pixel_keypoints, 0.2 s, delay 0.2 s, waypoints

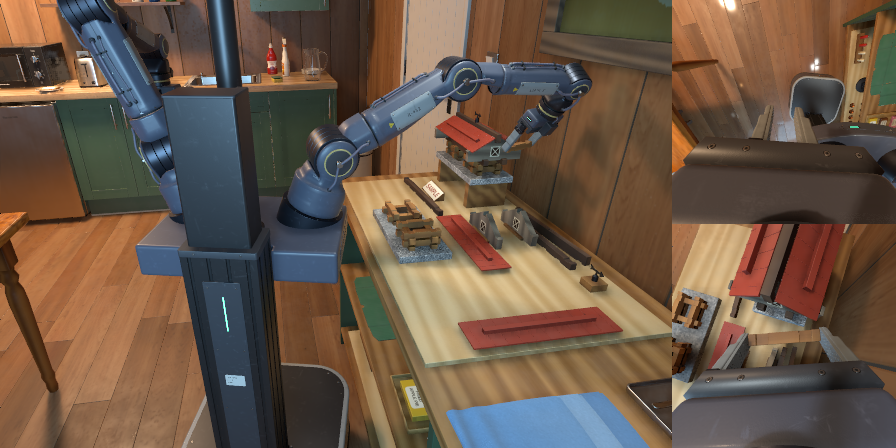R 528 -230 1288, -27 55 79, 86 -23 45, 99. L -508 -294 1348, 1 90 44, 99 4 -10, 29. Base. Camera 610, -1 -90 -44

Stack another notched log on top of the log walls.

R704309489664362491690354488 L324292500339353500324353500 B500500501
